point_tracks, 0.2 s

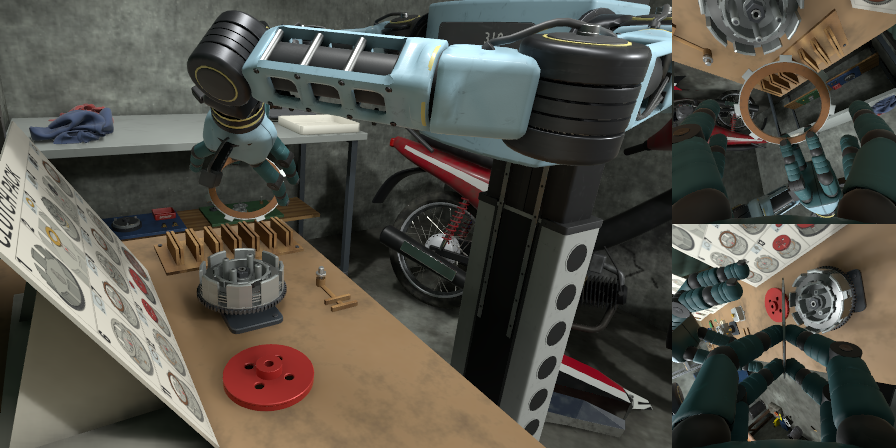R -136 -107 723, 5 92 -39, -12 39 91, 0, tips 19 -6 130, 19 6 130, -19 6 130, -19 -6 130. L -128 -74 658, -12 39 91, -93 -36 3, 112, tips 19 66 131, 19 -65 131, -19 -66 131, -19 66 131. Base. Camera 391, 6 -93 -37
0: (248.7, 90.5, 0.769)
1: (246.3, 150.4, 0.714)
2: (246.9, 157.2, 0.732)
3: (0.019, -0.006, 0.130)
4: (0.019, 0.006, 0.130)
5: (-0.019, 0.006, 0.130)
6: (-0.019, -0.006, 0.130)
10: (238.4, 119.6, 0.549)
11: (200.5, 153.4, 0.660)
12: (287.5, 187.0, 0.656)
13: (0.019, 0.066, 0.131)
14: (0.019, -0.065, 0.131)
15: (-0.019, -0.066, 0.131)
16: (-0.019, 0.066, 0.131)
base: (0.000, 0.000, 0.000)

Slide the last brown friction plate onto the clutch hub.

0: (248.6, 90.6, 0.769)
1: (246.3, 150.4, 0.714)
2: (246.9, 157.2, 0.732)
3: (0.019, 0.014, 0.118)
4: (0.019, -0.027, 0.106)
5: (-0.019, -0.026, 0.106)
6: (-0.019, 0.026, 0.106)
10: (239.1, 124.1, 0.560)
11: (201.7, 157.2, 0.672)
12: (287.1, 190.2, 0.668)
15: (-0.019, -0.065, 0.131)
16: (-0.019, 0.065, 0.132)
